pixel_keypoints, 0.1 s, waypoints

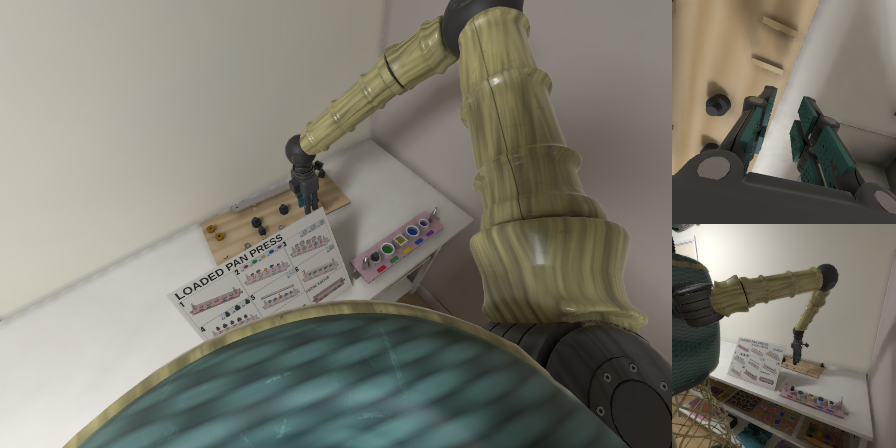R -96 -69 962, 0 59 81, 60 65 -47, 28. Base. Head -20 54. Camera 854, 0 -58 -81

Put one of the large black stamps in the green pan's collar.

R453426520455457518461469519 B500500500 E496497
